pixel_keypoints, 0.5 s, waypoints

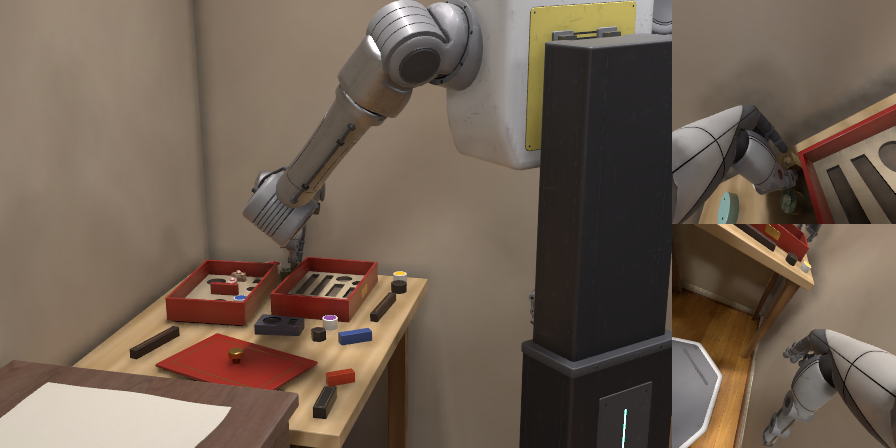R 471 199 1931, 13 97 21, -76 -4 65, 104, tips 9 -10 133, 25 112 135, 7 113 135, -11 113 131. L -90 84 2126, 3 95 32, -15 32 -93, 17, tips 15 -27 134, 17 -74 136, 7 -47 80, -11 -43 71. Base. Camera 1519, -2 -96 -29

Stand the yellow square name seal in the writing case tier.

R720559500t500500500i500500500m500500500r500500500 L457481500459558504460553497t502492500i500510500m500500500r500500499 B500500500
